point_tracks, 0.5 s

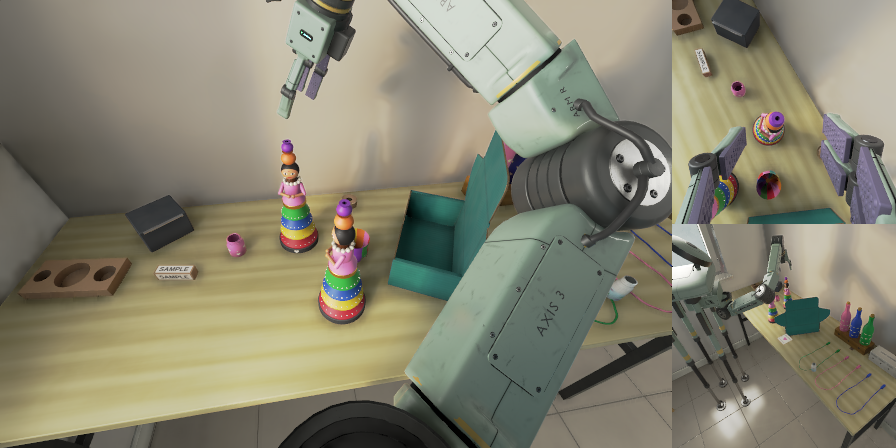R -68 -218 479, -38 44 82, 37 -74 57, 70. Base. Camera 547, 0 -72 -69
0: (318.4, 23.8, 0.381)
1: (283.1, 108.6, 0.453)
2: (306.6, 83.3, 0.504)
base: (0.000, 0.000, 0.000)

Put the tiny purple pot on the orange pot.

0: (318.8, 21.6, 0.379)
1: (283.4, 107.2, 0.451)
2: (307.0, 81.9, 0.502)
